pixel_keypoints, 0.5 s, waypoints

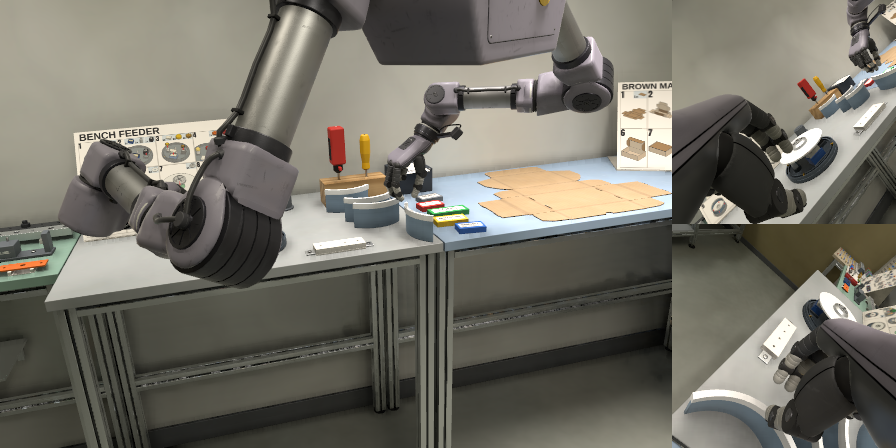R 172 -72 1346, 5 94 34, -94 16 -30, 23, tips 15 28 124, 22 66 125, 5 66 125, -11 40 66, -27 38 59. L -273 8 993, 19 59 79, -18 81 -56, 40, tips 15 -20 124, 23 -75 125, 5 -74 125, -11 -40 66, -27 -37 59. Base. Camera 503, -6 -94 -34

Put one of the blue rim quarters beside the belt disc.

R571387497581458498563463495t500500500i500500500m500500500r500500500l500501500 L317441500343524502353487499t500500500i500500500m500500500r500500500l500499500 B500500500
